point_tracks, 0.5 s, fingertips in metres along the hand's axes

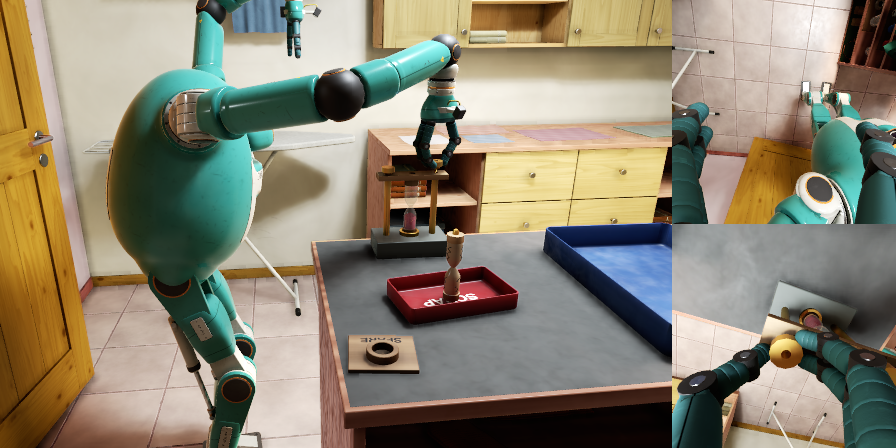R 229 -145 1209, 1 94 34, -89 16 -42, 21, tips 0 -19 145, 12 18 147, -12 19 147. L -126 -533 1654, 1 94 34, 16 33 -93, 126, tips 0 75 145, 12 -74 147, -12 -74 147. Base. Camera 1355, -1 -94 -34
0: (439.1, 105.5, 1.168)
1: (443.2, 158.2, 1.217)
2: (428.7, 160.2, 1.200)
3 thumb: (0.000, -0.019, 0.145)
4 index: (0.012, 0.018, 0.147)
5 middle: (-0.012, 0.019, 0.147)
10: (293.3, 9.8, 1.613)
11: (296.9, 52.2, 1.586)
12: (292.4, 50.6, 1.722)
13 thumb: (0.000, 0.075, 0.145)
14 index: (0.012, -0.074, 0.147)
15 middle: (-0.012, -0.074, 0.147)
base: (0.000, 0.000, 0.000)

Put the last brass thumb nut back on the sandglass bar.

0: (438.9, 106.9, 1.171)
1: (440.4, 159.8, 1.217)
2: (431.3, 161.1, 1.206)
3 thumb: (0.000, -0.010, 0.142)
4 index: (0.012, 0.012, 0.145)
5 middle: (-0.012, 0.009, 0.143)
